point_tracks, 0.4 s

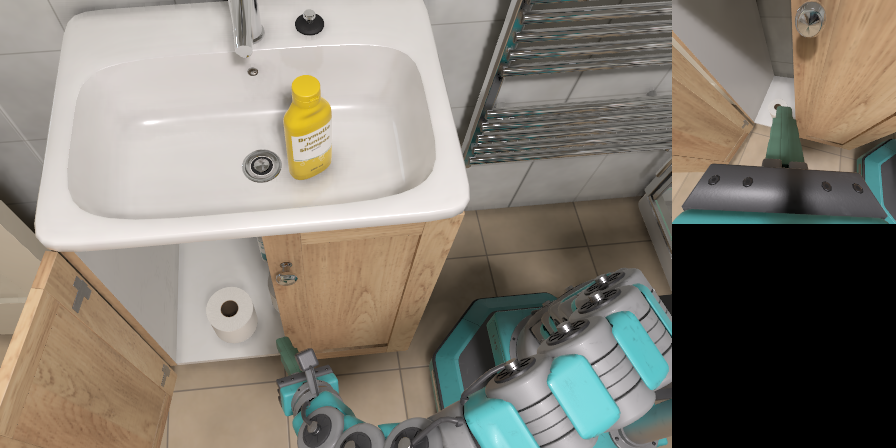R -83 195 939, -36 -36 86, 93 -19 31, 0. Camera 1420, 1 -47 -89
0: (307.4, 390.2, 0.836)
1: (277.3, 346.2, 0.936)
2: (289.3, 343.0, 0.942)

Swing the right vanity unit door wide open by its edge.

0: (273.4, 396.3, 0.915)
1: (261.6, 348.0, 1.018)
2: (273.8, 347.7, 1.023)
